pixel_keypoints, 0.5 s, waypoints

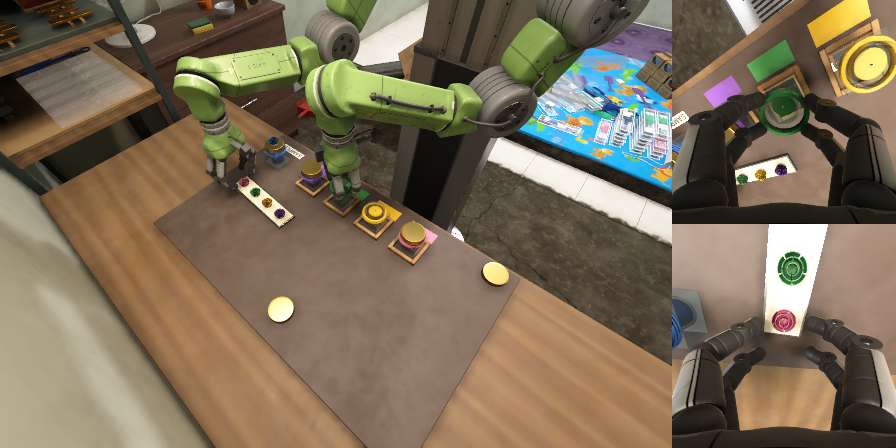R -257 -128 789, 4 57 82, -58 68 -45, 42, tips 19 -28 147, 18 29 146, -18 30 146, -18 -29 147. L 13 -94 700, 5 46 89, 31 84 -45, 37, tips 18 27 146, 18 -26 146, -18 -26 146, -18 27 146. Base. Camera 606, -3 -58 -81

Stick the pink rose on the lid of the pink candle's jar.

R387374510408421504396436513t500510500i500492500m500493500r500509500 L503380529507448517502430513t500488497i501516495m501517495r501484496 B500500500
